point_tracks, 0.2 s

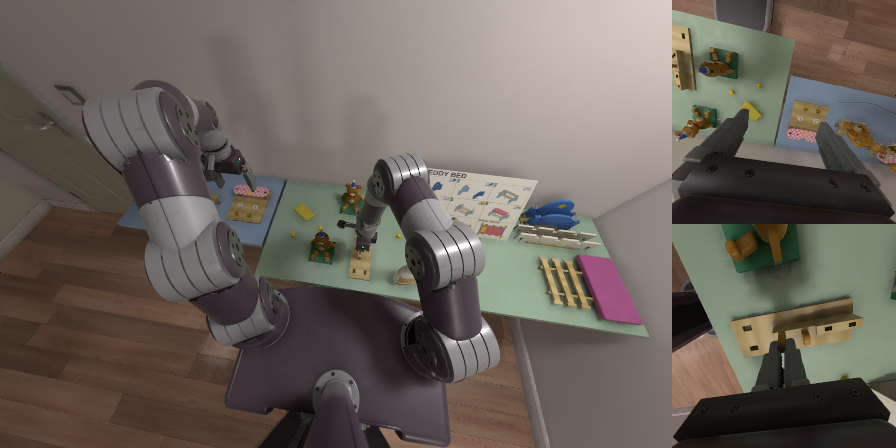R 101 92 892, 0 50 87, 16 -85 50, 9. L -305 -122 690, 0 51 86, -99 -12 7, 94. Base. Camera 916, 0 -51 -86
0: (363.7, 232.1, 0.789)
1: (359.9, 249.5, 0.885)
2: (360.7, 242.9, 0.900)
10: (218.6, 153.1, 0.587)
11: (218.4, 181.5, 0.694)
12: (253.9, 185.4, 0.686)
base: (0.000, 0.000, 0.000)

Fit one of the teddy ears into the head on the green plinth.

0: (354.6, 225.3, 0.769)
1: (351.9, 243.0, 0.867)
2: (352.6, 238.3, 0.877)
10: (218.5, 153.1, 0.587)
11: (218.3, 181.5, 0.694)
12: (253.8, 185.4, 0.686)
